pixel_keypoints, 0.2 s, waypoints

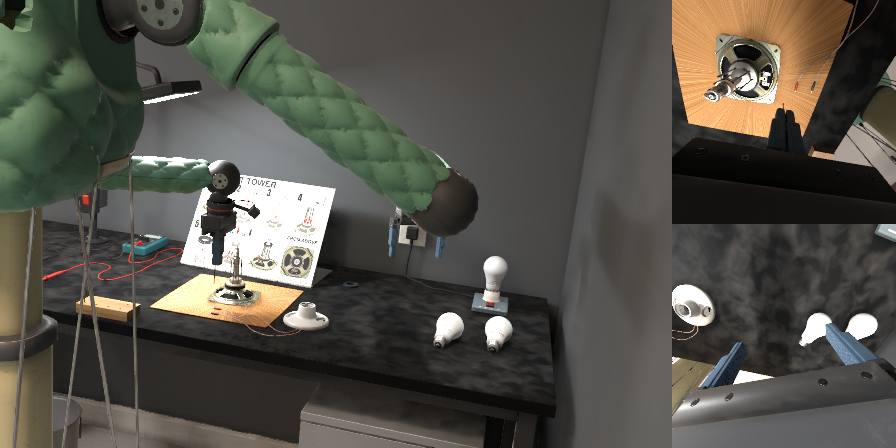R 194 69 1753, -8 97 23, 97 2 26, 110. L -297 90 1804, -10 97 23, -25 20 -95, 1. Base. Camera 659, 8 -97 -23

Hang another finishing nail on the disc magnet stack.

R584469500 L416482523413551525414549520 B500500500
